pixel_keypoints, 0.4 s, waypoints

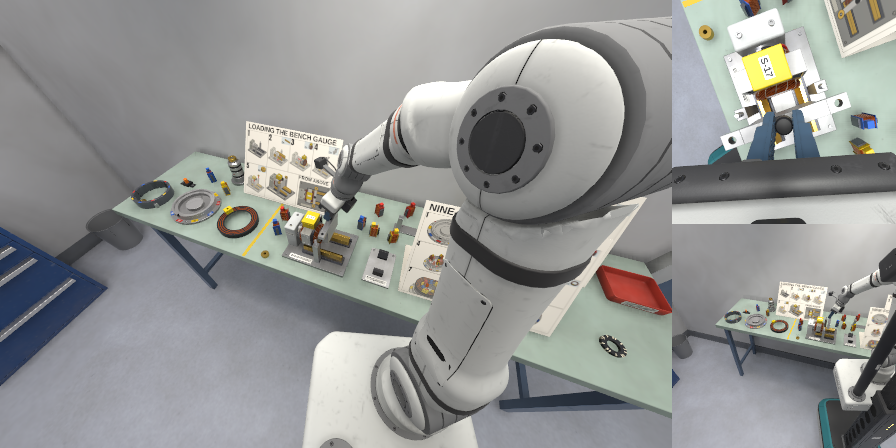R -18 -30 675, -28 46 84, 58 -62 53, 17. Base. Head 4 49. Camera 684, 0 -65 -76

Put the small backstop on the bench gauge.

R503453514489490519494485505 B500500500 E499500
